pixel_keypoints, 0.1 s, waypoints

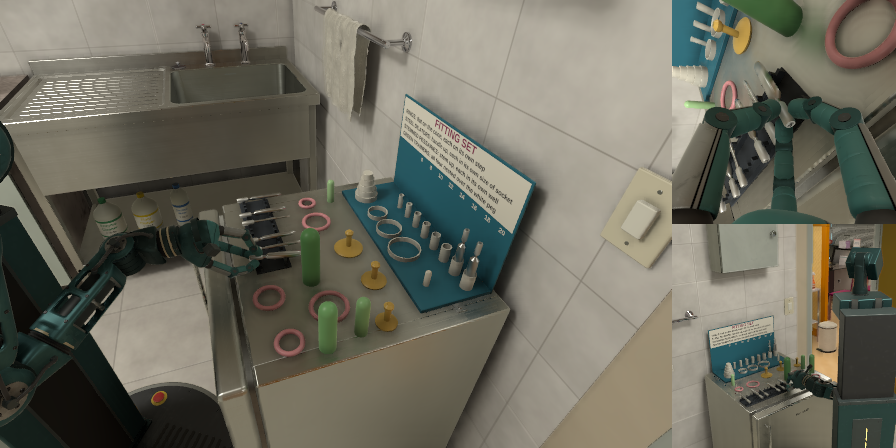R -179 70 802, 77 29 57, -55 76 35, 9, tips 0 -13 152, 12 7 152, -11 6 153. Base. Camera 588, 2 -79 -61

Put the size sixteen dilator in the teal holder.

R361515488419533490414543486t500504499i495497498m505497497 B500500500
